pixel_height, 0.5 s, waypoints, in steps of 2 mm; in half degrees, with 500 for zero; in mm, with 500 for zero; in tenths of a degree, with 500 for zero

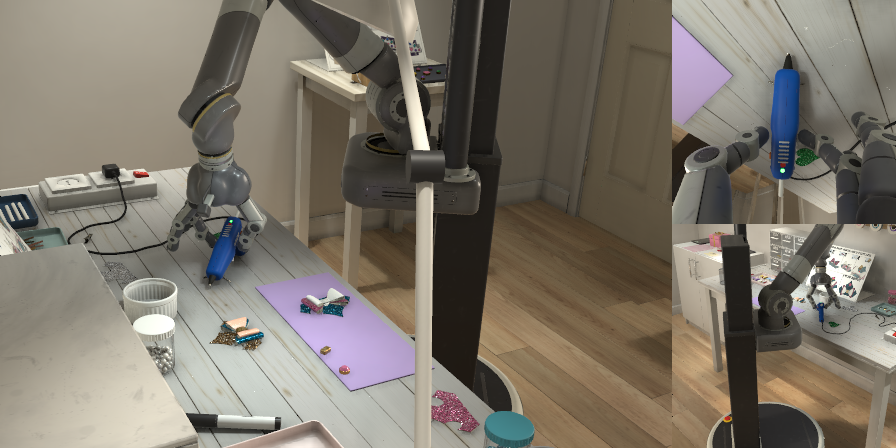R -177 667 1462, 6 96 27, -97 0 23, 39, tips 0 -32 176, 30 96 176, 0 30 178, -30 96 176. Base. Camera 1478, 2 39 92, 100 -4 0

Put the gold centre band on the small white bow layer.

R222211437500500500521t500490500i500528482m500511500r500526483
